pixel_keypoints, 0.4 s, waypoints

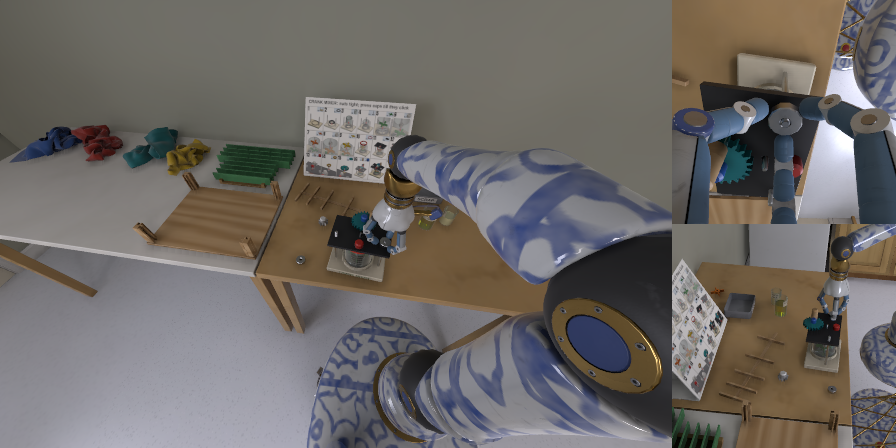R 129 44 583, 0 63 78, -58 63 -51, 32, tips 0 -24 146, 21 12 146, -21 12 146. Base. Camera 624, 0 -63 -77

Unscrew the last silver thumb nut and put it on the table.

R557478500560523480537525521t500498501i502501501m498501501 B500500500
